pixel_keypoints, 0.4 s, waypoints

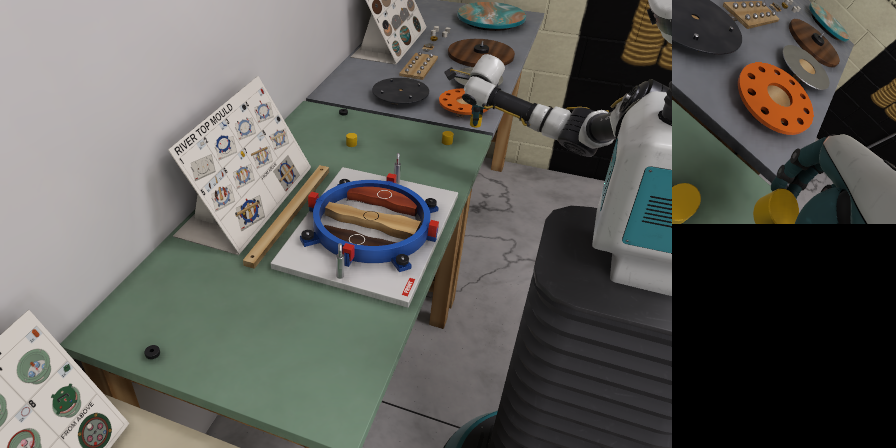R 425 -322 1845, 1 79 62, 27 -59 76, 27, tips 15 25 124, 24 67 125, 6 67 125, -10 40 61, -21 40 55. Base. Camera 970, -1 -79 -61

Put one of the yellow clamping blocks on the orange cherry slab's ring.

R637260457632323461631315456t501511498i499494498m500494498r500501496l500501497 B500500500
